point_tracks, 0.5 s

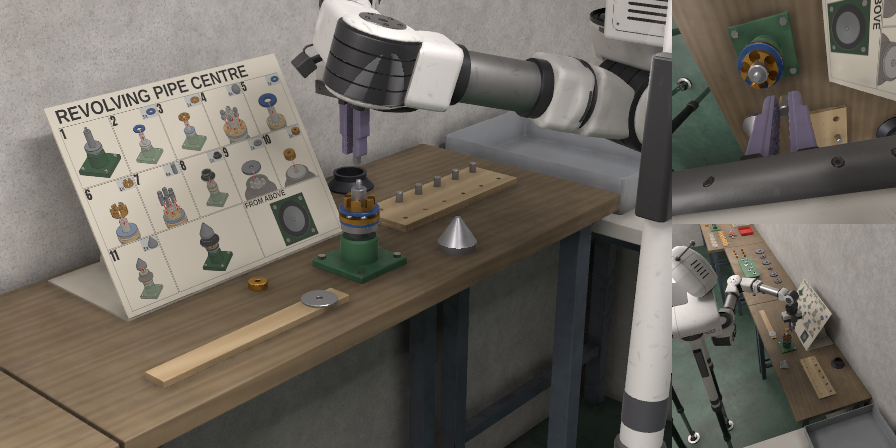R 27 -112 1613, 1 93 38, -72 -25 64, 11. Base. Camera 1524, -2 -93 -37
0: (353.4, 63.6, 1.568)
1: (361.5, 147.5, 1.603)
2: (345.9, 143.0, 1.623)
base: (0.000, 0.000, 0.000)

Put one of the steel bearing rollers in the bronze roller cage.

0: (346.0, 85.4, 1.531)
1: (353.5, 170.5, 1.567)
2: (339.9, 166.4, 1.584)
